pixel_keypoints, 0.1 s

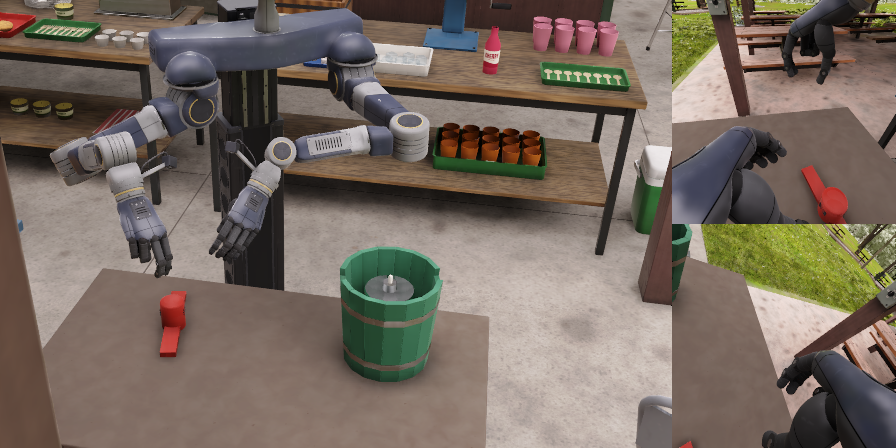R -366 79 1685, -3 86 50, 57 43 -70, 50, tips 15 14 124, 24 79 125, 7 80 125, -10 40 66, -21 39 60. L -262 34 1868, -60 68 42, 1 -52 86, 78, tips 15 -1 124, 21 -93 126, 4 -93 125, -12 -94 122, -27 -95 107. Base. Camera 1236, 3 -86 -51

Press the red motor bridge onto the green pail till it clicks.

R295480496293545497308572495t500500500r500500500l500500500 L397493504373527508363565505t500500500i500500500m500500500r500500500l500500500 B500500500
